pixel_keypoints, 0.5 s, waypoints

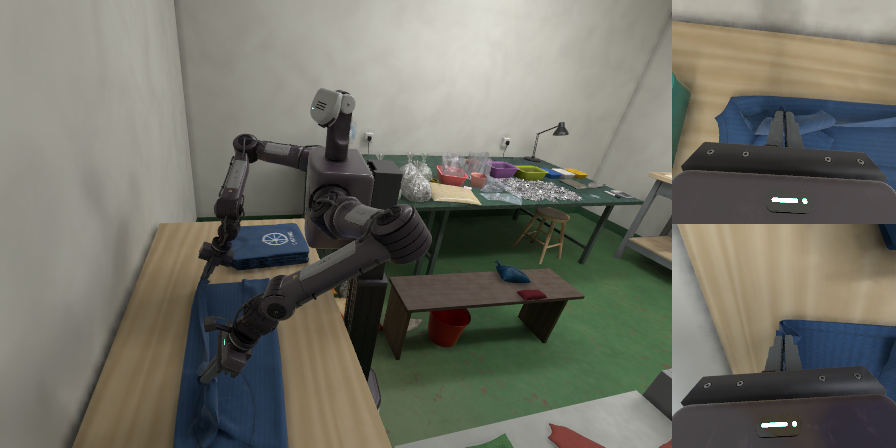R -479 187 1253, -51 81 30, 82 36 45, 3. L -301 354 795, -65 73 21, -26 -47 84, 3. Base. Camera 852, 9 -88 -46

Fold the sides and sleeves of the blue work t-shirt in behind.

R393544517372577508380582512 L429695553397736541396744549 B500500500
